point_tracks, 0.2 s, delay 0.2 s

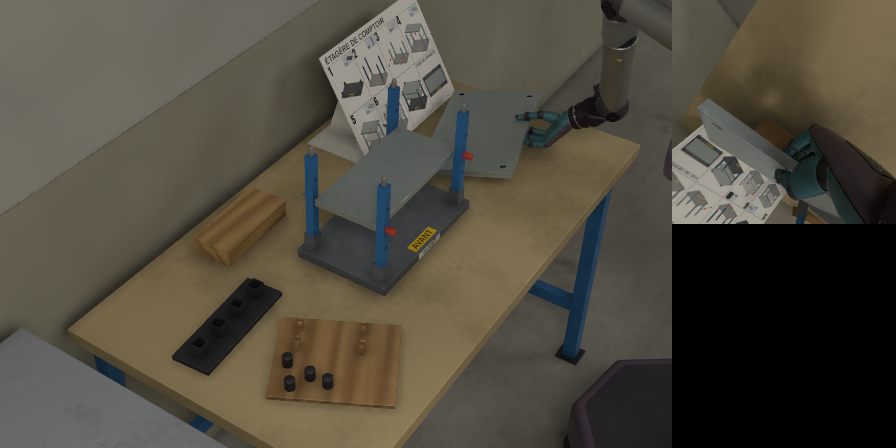R 459 -259 2662, -95 -26 19, -8 75 65, 0, tips 15 41 123, 20 53 123, 4 54 126, -13 53 120, -27 64 109. Base. Camera 1564, 0 -77 -63
0: (566.2, 131.0, 2.639)
1: (519.5, 116.0, 2.655)
2: (518.0, 122.6, 2.668)
3: (0.015, 0.041, 0.123)
4: (0.020, 0.053, 0.123)
5: (0.004, 0.054, 0.126)
6: (-0.013, 0.053, 0.120)
7: (-0.027, 0.064, 0.109)
base: (0.000, 0.000, 0.000)

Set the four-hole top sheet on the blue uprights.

0: (563.3, 132.0, 2.644)
1: (521.8, 107.4, 2.639)
2: (518.2, 113.3, 2.653)
3: (0.018, 0.063, 0.112)
4: (0.020, 0.045, 0.120)
5: (0.005, 0.042, 0.121)
6: (-0.012, 0.051, 0.119)
7: (-0.027, 0.062, 0.109)
